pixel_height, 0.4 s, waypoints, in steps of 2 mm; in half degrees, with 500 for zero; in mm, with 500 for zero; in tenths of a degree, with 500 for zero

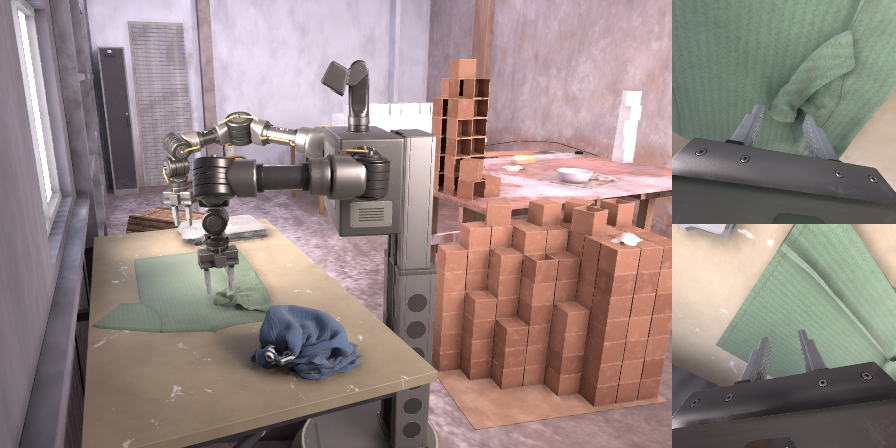R -558 516 1844, 4 100 1, 97 -4 -25, 39. L -347 609 1457, 0 100 0, 92 0 39, 55. Base. Camera 1467, 0 27 96, 100 0 0

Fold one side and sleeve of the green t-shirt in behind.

R183222475 L221296414500501500500
